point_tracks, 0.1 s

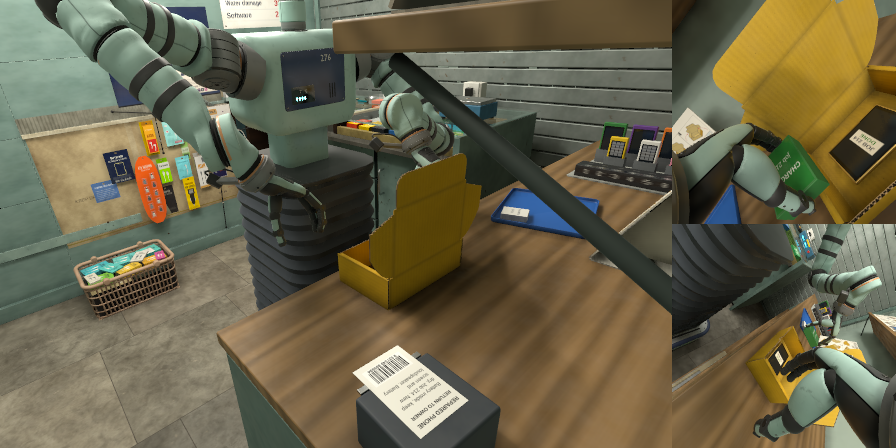R -63 16 694, 25 95 17, 77 -30 56, 61, tips 13 2 105, 18 76 105, 3 76 105. L 202 -45 834, 7 90 43, -64 -29 71, 66, tips 13 -1 105, 18 -79 106, 3 -79 106. Base. Camera 1311, -6 -90 -43
0: (280.2, 165.0, 0.673)
1: (279.1, 239.5, 0.671)
2: (317.3, 224.9, 0.716)
3: (0.013, 0.002, 0.105)
4: (0.018, 0.076, 0.105)
5: (0.003, 0.076, 0.105)
10: (432.5, 145.4, 0.783)
11: (414.7, 196.7, 0.865)
12: (447.8, 206.7, 0.804)
13: (0.013, -0.001, 0.105)
14: (0.018, -0.079, 0.106)
15: (0.003, -0.079, 0.106)
base: (0.000, 0.000, 0.000)

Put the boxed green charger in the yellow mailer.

0: (280.1, 165.1, 0.672)
1: (279.1, 239.7, 0.671)
2: (317.3, 225.0, 0.716)
10: (416.7, 152.0, 0.753)
11: (402.2, 205.4, 0.829)
12: (429.6, 214.7, 0.778)
13: (0.013, -0.018, 0.106)
14: (0.017, -0.069, 0.108)
15: (0.003, -0.075, 0.106)
